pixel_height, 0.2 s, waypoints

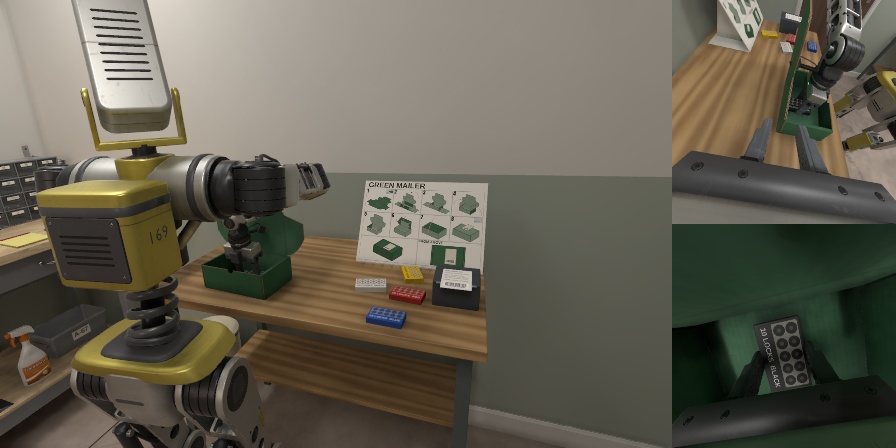R -303 499 1060, 7 99 15, 90 0 -43, 54. L -456 310 1207, 73 59 -35, -43 -1 -90, 34. Base. Camera 519, -1 30 95, 100 5 0

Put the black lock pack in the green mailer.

R249276019500500499495 L209209209500500500500 B500500500
